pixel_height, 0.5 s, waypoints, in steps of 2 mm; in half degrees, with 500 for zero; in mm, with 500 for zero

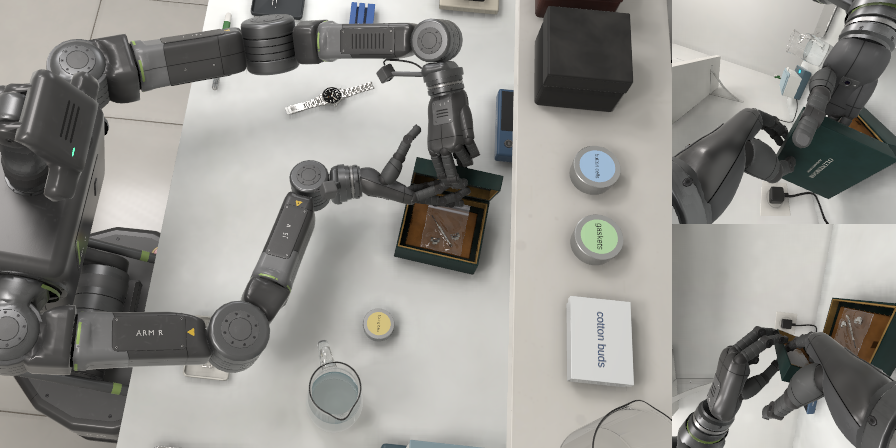R 186 1201 634, 73 -36 58, 68 38 -63, 96, tips 15 -6 124, 21 100 125, 4 131 118, -17 145 97, -28 100 105. L 227 1201 604, 46 81 -37, 26 27 93, 25, tips 15 -30 123, 24 -70 126, 7 -70 124, -10 -43 56, -22 -42 51. Camera 2124, 1 92 39, 100 -1 0

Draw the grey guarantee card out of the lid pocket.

R435153462514504498499t500500500i500500500m500499500r499500500 L459172459500500501485t506491498i498511497m500501500r500500500l501501500
